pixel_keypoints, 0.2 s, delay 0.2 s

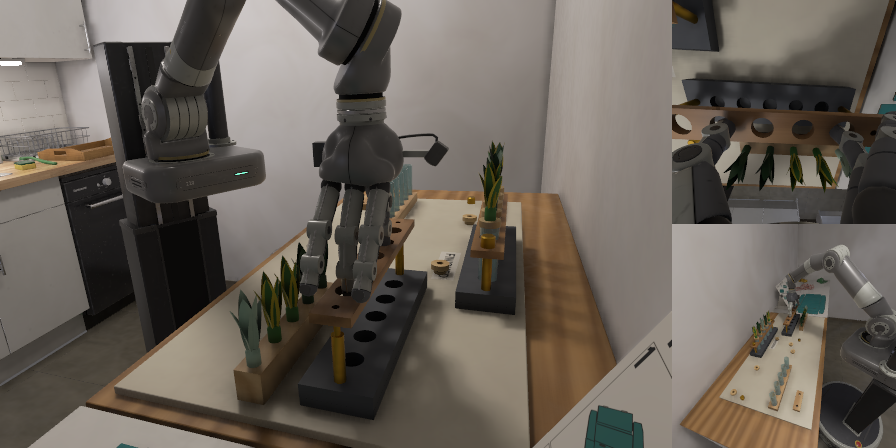R 41 43 625, 5 95 30, -34 30 -89, 129, tips 0 -79 176, 30 124 158, 0 73 179, -30 124 157. Camera 380, -5 -95 -30

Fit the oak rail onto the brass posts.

R526426507543531497514589519t500550499i500500500m500426486r500500500
